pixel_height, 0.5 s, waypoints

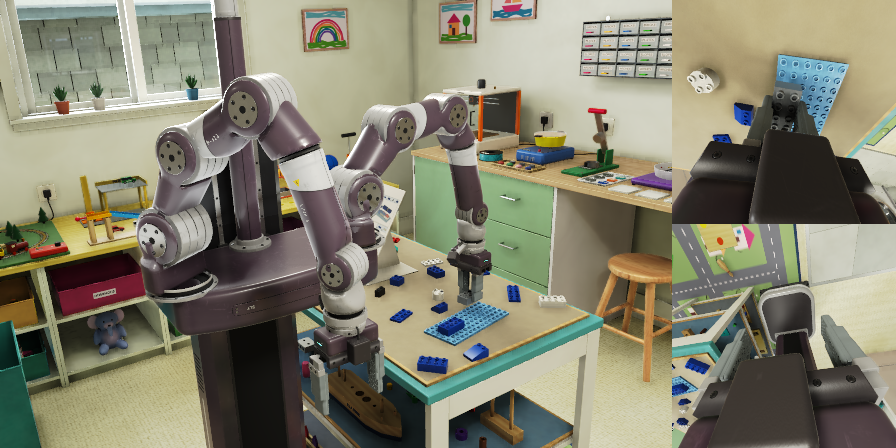R -8 566 847, 0 100 0, -85 0 -53, 94. L 315 668 1425, 0 100 1, 61 1 -79, 30. Base. Camera 731, -2 31 95, 100 5 0

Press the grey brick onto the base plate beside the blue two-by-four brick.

R348393165 L468308048499494500470 B500500500
